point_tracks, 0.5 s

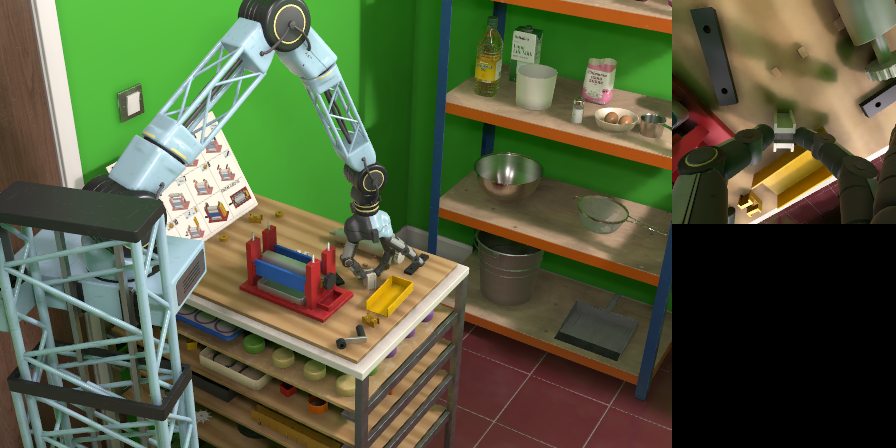R 85 116 2326, 6 85 53, 95 -20 22, 21, tips 0 -23 176, 30 121 160, 0 21 178, -30 124 157. Base. Camera 1347, 0 -86 -51
0: (366.8, 228.9, 2.263)
1: (360.9, 270.9, 2.321)
2: (376.2, 267.5, 2.330)
3: (0.000, -0.023, 0.176)
4: (0.030, 0.121, 0.160)
5: (0.000, 0.021, 0.178)
6: (-0.030, 0.124, 0.157)
base: (0.000, 0.000, 0.000)

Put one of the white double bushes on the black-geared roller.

0: (366.8, 228.9, 2.263)
1: (364.5, 270.1, 2.324)
2: (372.7, 268.3, 2.328)
3: (0.000, -0.014, 0.172)
4: (0.030, 0.114, 0.165)
5: (0.000, 0.005, 0.172)
6: (-0.030, 0.114, 0.166)
